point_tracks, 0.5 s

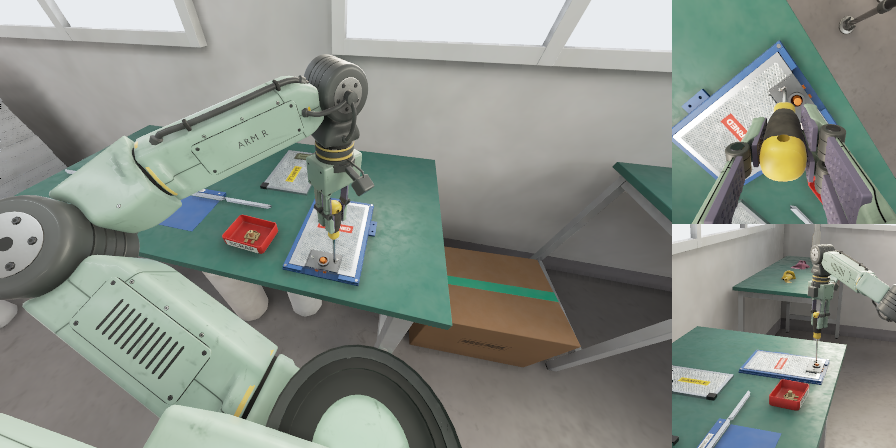R -4 -15 483, -1 69 73, -77 46 -44, 31. Base. Head 13 47. Camera 530, 0 -68 -73
0: (333.4, 167.8, 0.395)
1: (342.2, 210.8, 0.494)
2: (323.8, 221.4, 0.472)
base: (0.000, 0.000, 0.000)
head: (0.231, 0.818)

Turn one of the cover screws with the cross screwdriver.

0: (336.7, 170.4, 0.395)
1: (345.4, 221.2, 0.476)
2: (327.9, 215.2, 0.489)
